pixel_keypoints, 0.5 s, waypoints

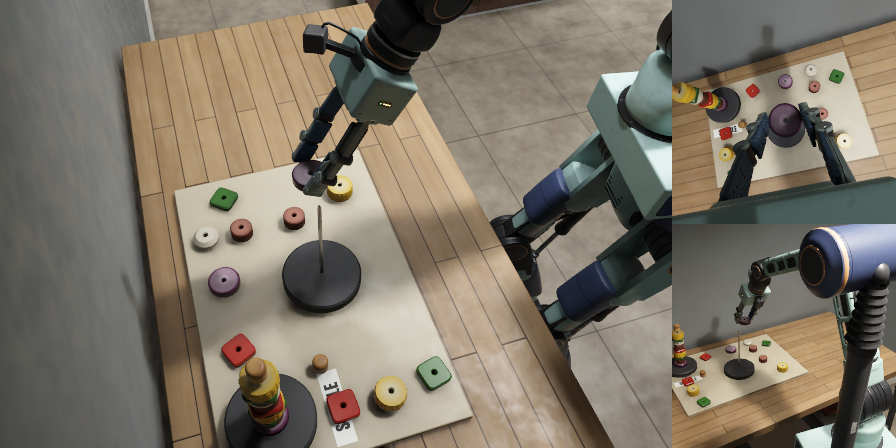R -31 -77 761, -48 62 63, -29 -78 55, 49. Base. Camera 844, 0 -58 -82

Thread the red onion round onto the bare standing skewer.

R530325471489455475476401473 B500500500
